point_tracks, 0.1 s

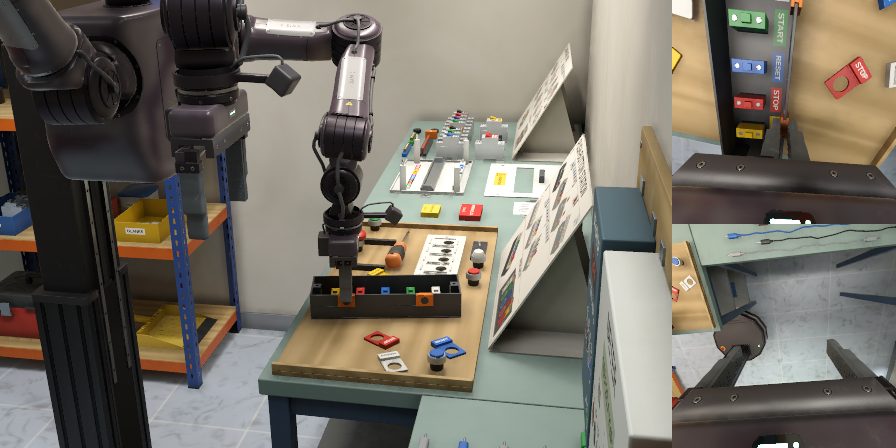R -128 -18 936, 4 93 36, -24 35 -90, 110. L 18 122 1516, 4 93 36, -6 36 -93, 9. Base. Camera 711, -4 -93 -35
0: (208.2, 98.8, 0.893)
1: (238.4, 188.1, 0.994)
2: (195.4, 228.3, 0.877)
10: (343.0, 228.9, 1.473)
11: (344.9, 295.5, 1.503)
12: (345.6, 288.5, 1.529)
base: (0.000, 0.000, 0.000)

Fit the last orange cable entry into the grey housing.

0: (208.4, 98.7, 0.893)
1: (238.5, 188.0, 0.994)
2: (195.5, 228.3, 0.877)
10: (342.8, 230.3, 1.474)
11: (344.4, 298.7, 1.496)
12: (345.6, 288.0, 1.537)
